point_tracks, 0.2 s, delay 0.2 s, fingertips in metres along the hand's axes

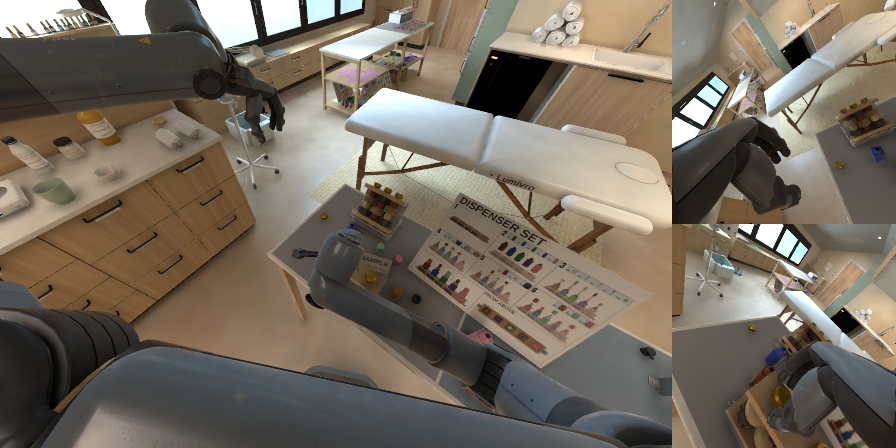R 19 90 622, 0 61 80, 27 -77 58, 40, tips 17 18 123, 26 75 125, 6 75 124, -13 41 62. L -157 -219 522, 0 61 79, -41 72 -56, 41, tips 17 -18 123, 26 -75 124, 6 -75 124, -13 -40 67. Base. Camera 1575, 0 -61 -79
0: (343.2, 230.4, 0.527)
1: (339.1, 265.0, 0.605)
2: (344.5, 246.5, 0.640)
3 thumb: (0.017, 0.018, 0.123)
4 index: (0.026, 0.075, 0.125)
5 middle: (0.006, 0.075, 0.124)
6 ring: (-0.013, 0.041, 0.062)
10: (252.6, 70.0, 0.427)
11: (260.0, 135.9, 0.505)
12: (275.0, 123.1, 0.539)
13 thumb: (0.017, -0.018, 0.123)
14 index: (0.026, -0.075, 0.124)
15 middle: (0.006, -0.075, 0.124)
16 ring: (-0.013, -0.040, 0.067)
base: (0.000, 0.000, 0.000)

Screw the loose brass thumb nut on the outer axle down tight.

0: (343.8, 231.1, 0.525)
1: (348.4, 264.5, 0.605)
2: (336.4, 248.1, 0.636)
5 middle: (0.006, 0.076, 0.124)
6 ring: (-0.013, 0.040, 0.067)
10: (253.5, 69.9, 0.427)
11: (260.7, 135.8, 0.505)
12: (275.6, 123.0, 0.539)
14 index: (0.026, -0.076, 0.124)
15 middle: (0.006, -0.076, 0.124)
16 ring: (-0.013, -0.040, 0.066)
